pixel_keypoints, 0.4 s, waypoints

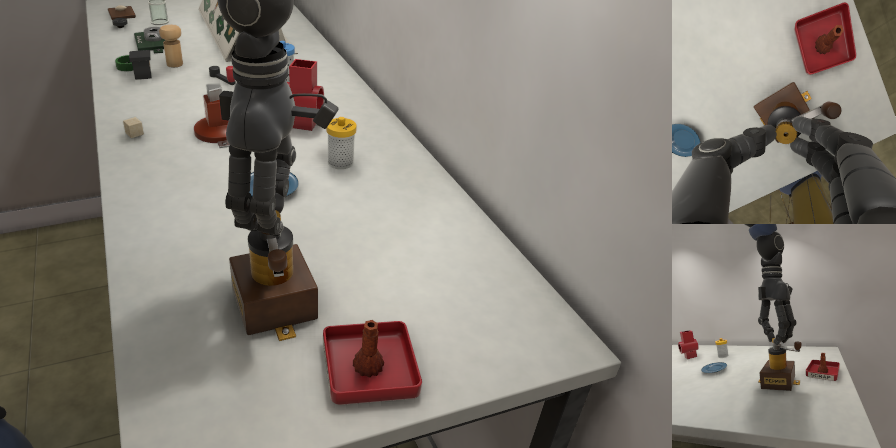R -85 -18 791, -1 80 60, -26 57 -78, 19, tips 0 -21 176, 15 21 178, -15 20 178. Base. Camera 618, 2 -80 -59

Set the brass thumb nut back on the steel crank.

R428349500442473486424481512t500508497i500491497m500493498 B500500500
